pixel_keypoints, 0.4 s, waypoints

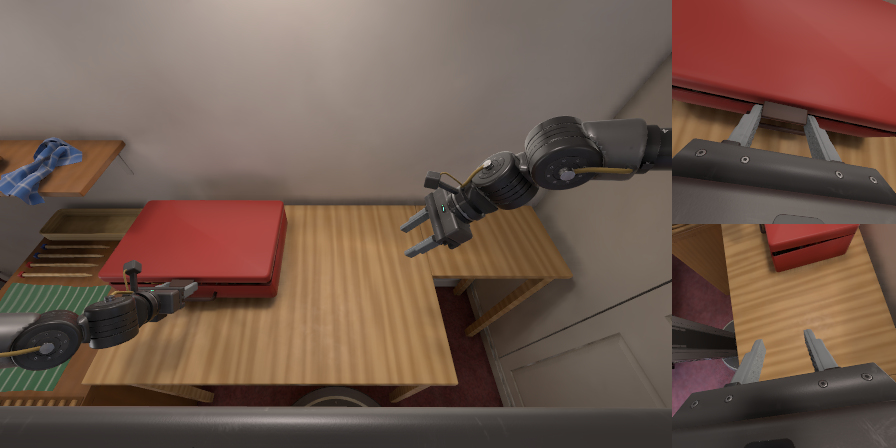R 158 34 572, -58 50 65, 1 -79 62, 55. L -408 165 694, 0 -6 100, 100 0 0, 60. Base. Head 0 52. Camera 771, 0 -62 -79

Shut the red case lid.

R620477501575544500569501500 L313618505358594504331593504
